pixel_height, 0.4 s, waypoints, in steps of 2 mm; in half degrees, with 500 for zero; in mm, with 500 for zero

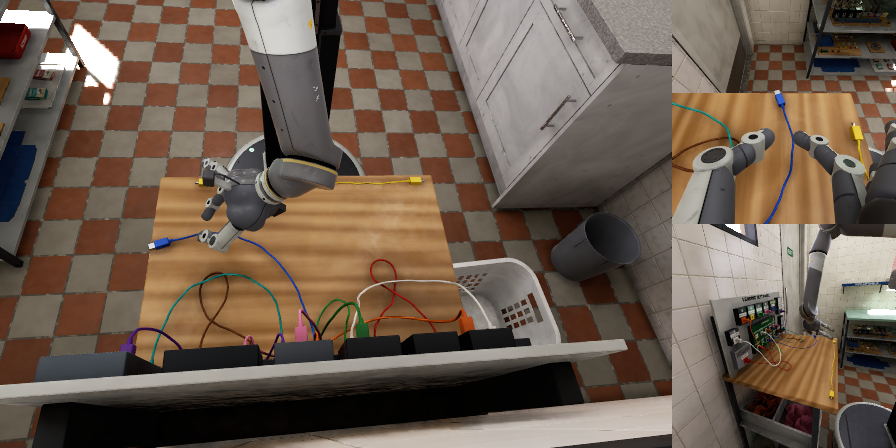R -175 687 354, -68 73 -4, -4 1 100, 24, tips 0 -25 176, 30 125 156, 0 23 178, -30 125 157. Camera 1565, 10 88 47, 99 -11 0

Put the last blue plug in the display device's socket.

R176230425500494499499t500500500i500501499m500500500r500500500
